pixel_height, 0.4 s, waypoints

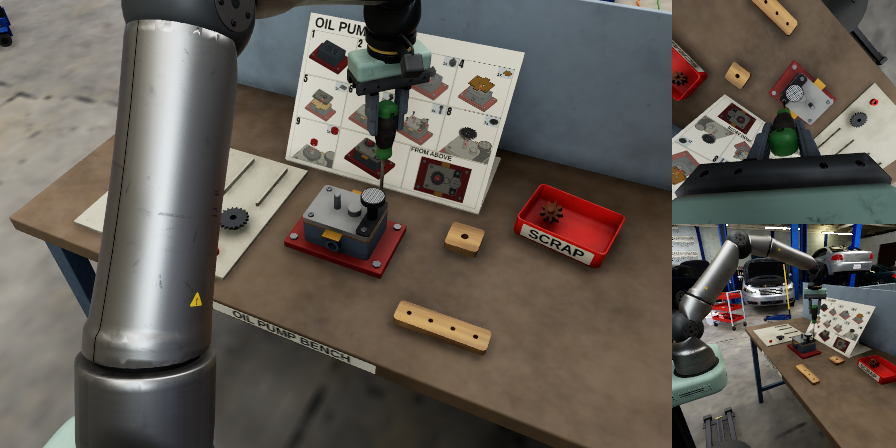R 70 496 723, 0 100 0, -94 0 -33, 33. Camera 741, -1 70 71, 100 1 0

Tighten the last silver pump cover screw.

R384124243500606500468
